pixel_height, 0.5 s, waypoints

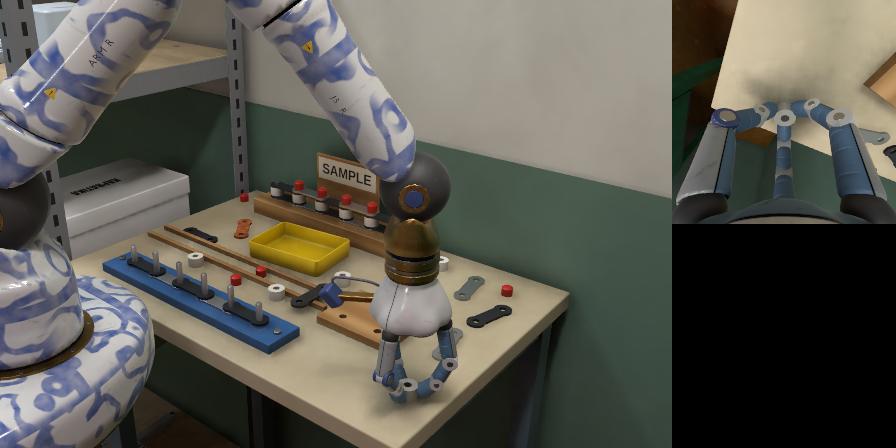R 87 519 711, 1 100 1, 63 -1 77, 18, tips 0 -17 146, 16 8 146, -14 9 146. Base. Camera 536, 0 40 92, 100 0 0

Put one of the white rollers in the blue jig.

R378345056500506500485t500510496i486493493m515492492 B500500500
